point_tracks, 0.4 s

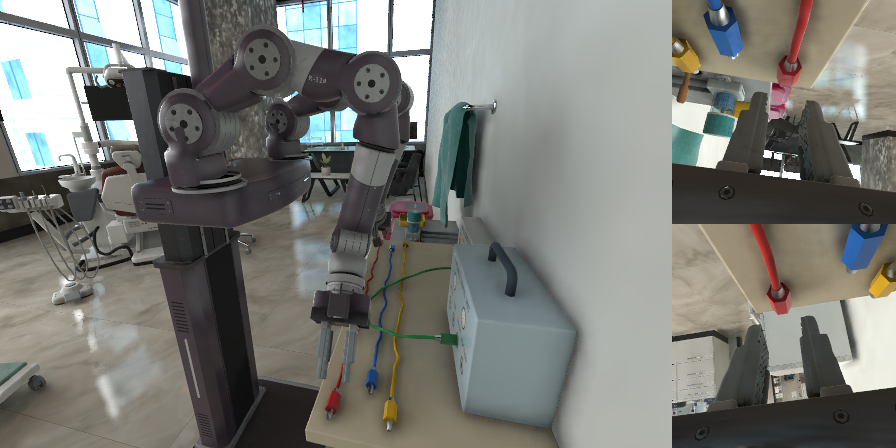R -2 234 477, -13 89 -44, 98 4 -21, 28. L 152 30 1052, 23 41 88, -96 -6 28, 28. Base. Camera 428, -3 -95 -33
0: (342.7, 295.6, 0.530)
1: (318.8, 369.0, 0.482)
2: (348.7, 373.4, 0.472)
10: (374.8, 216.7, 0.946)
11: (371.9, 231.2, 1.059)
12: (385.7, 232.1, 1.045)
base: (0.000, 0.000, 0.000)

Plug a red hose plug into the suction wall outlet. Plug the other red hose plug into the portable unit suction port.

0: (344.4, 312.7, 0.531)
1: (318.8, 386.8, 0.484)
2: (348.3, 392.5, 0.473)
10: (376.4, 225.7, 0.959)
11: (372.2, 238.4, 1.073)
12: (385.8, 239.3, 1.061)
